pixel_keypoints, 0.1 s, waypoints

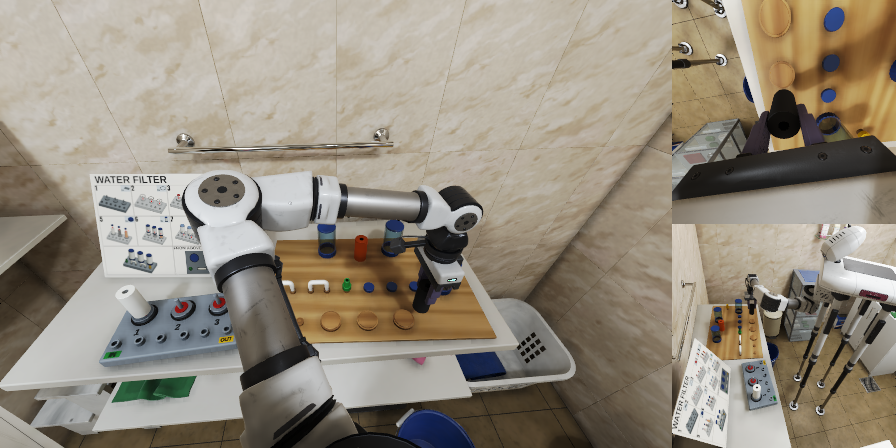R 203 150 578, 0 78 63, -14 -62 77, 36. Base. Head 20 39. Camera 1428, 0 -78 -63

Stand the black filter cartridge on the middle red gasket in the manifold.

R541529480538603487533576478 B500500500
